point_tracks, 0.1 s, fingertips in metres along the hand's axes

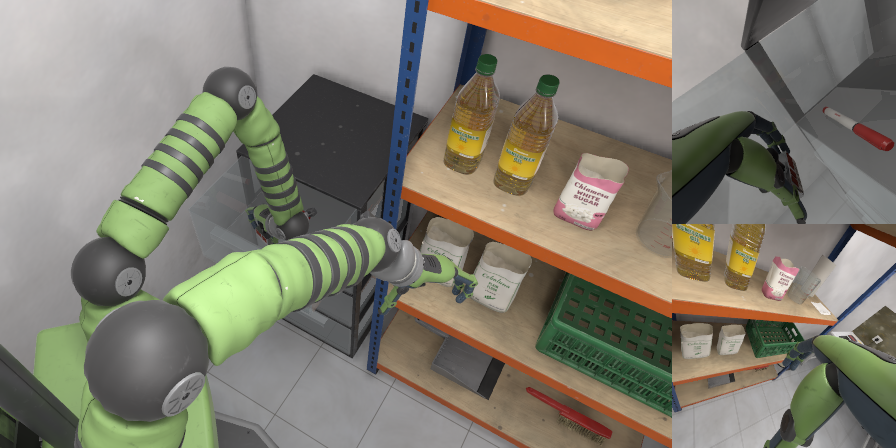R 150 136 989, 0 62 79, 97 -19 15, 118, tips 15 -28 141, 23 110 144, 6 110 144. L -193 29 1575, -14 49 86, 65 70 -29, 70, tips 15 3 145, 23 -82 144, 6 -82 144. Camera 1956, 0 -61 -79
0: (429.7, 262.1, 0.894)
1: (382.8, 308.5, 0.979)
2: (457.3, 292.3, 0.999)
3 thumb: (0.015, -0.028, 0.141)
4 index: (0.023, 0.110, 0.144)
5 middle: (0.006, 0.110, 0.144)
10: (267.6, 212.0, 1.471)
11: (276.1, 244.9, 1.562)
12: (256.3, 222.3, 1.588)
13 thumb: (0.015, 0.003, 0.145)
14 index: (0.023, -0.082, 0.144)
15 middle: (0.006, -0.082, 0.144)

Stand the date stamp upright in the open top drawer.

0: (429.6, 262.3, 0.894)
1: (382.8, 308.6, 0.979)
2: (457.3, 292.4, 0.999)
10: (267.5, 211.8, 1.471)
11: (276.9, 245.8, 1.561)
12: (255.5, 221.3, 1.589)
13 thumb: (0.015, 0.007, 0.144)
14 index: (0.023, -0.089, 0.144)
15 middle: (0.006, -0.088, 0.144)
